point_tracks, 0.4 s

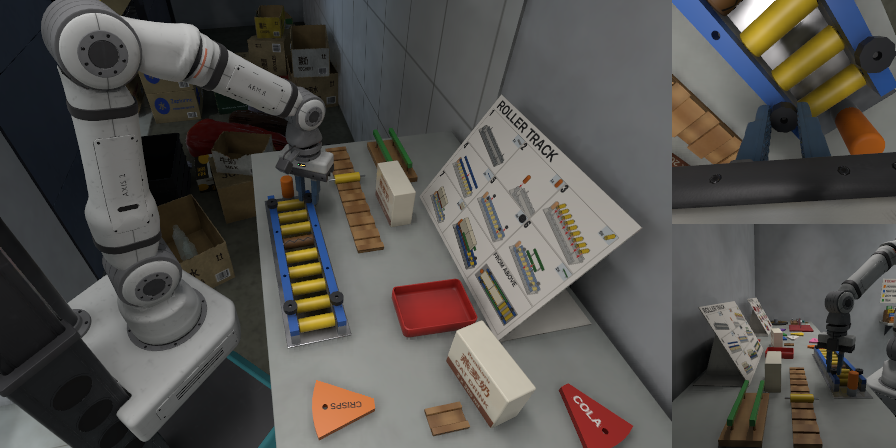R -64 -64 964, 1 72 69, -94 -24 26, 23. Base. Camera 683, -1 -72 -69
0: (304.9, 152.5, 0.881)
1: (316.3, 197.7, 0.958)
2: (299.3, 193.6, 0.969)
base: (0.000, 0.000, 0.000)

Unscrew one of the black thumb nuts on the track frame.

0: (304.8, 152.5, 0.881)
1: (314.5, 193.3, 0.970)
2: (301.6, 198.0, 0.958)
base: (0.000, 0.000, 0.001)
